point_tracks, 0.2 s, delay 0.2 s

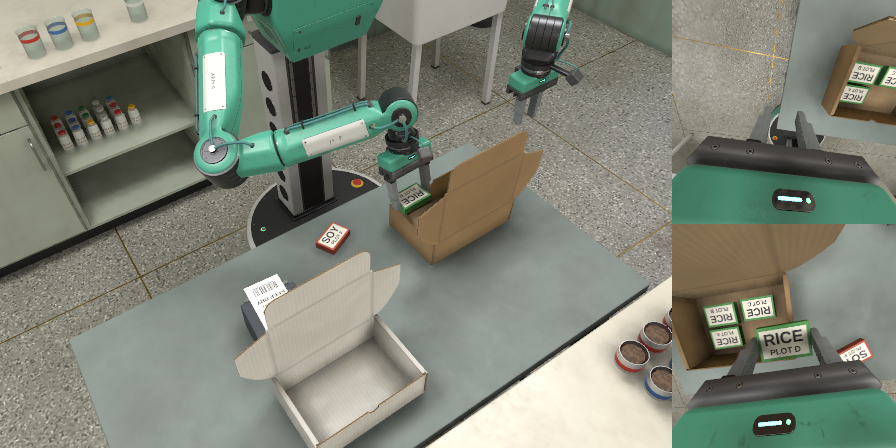R 164 -62 1285, 20 80 57, -82 46 -35, 74. L 441 -255 1371, 5 68 74, -84 42 -34, 35. Base. Camera 1048, -5 -67 -74
0: (402.7, 146.7, 1.216)
1: (426.3, 185.2, 1.301)
2: (393.2, 204.0, 1.268)
10: (534.5, 69.3, 1.283)
11: (515.3, 118.2, 1.362)
12: (532.6, 109.8, 1.380)
base: (0.000, 0.000, 0.000)

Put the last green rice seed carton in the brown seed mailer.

0: (422.7, 155.9, 1.280)
1: (443.7, 192.4, 1.364)
2: (412.9, 209.8, 1.333)
10: (534.8, 69.2, 1.283)
11: (515.6, 118.1, 1.362)
12: (532.8, 109.7, 1.381)
